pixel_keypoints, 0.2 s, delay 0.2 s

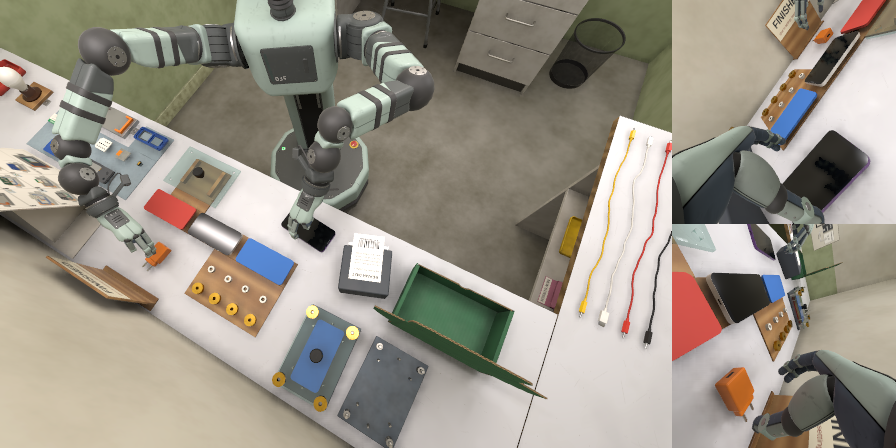R -498 56 787, -9 68 73, 83 45 -32, 56, tips 13 5 105, 20 74 106, 5 73 105, -8 34 55. L -79 -13 792, 6 34 94, 56 -79 25, 81, tips 13 9 103, 20 -88 104, 5 -89 105, -9 -34 55. Base. Camera 809, -6 -34 -94

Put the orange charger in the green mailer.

R304492565312528556328546560t500505500i500497500m500498500r500500499 L463476567482480557460523559t500501500i500500500m500500500r500500500 B500500500
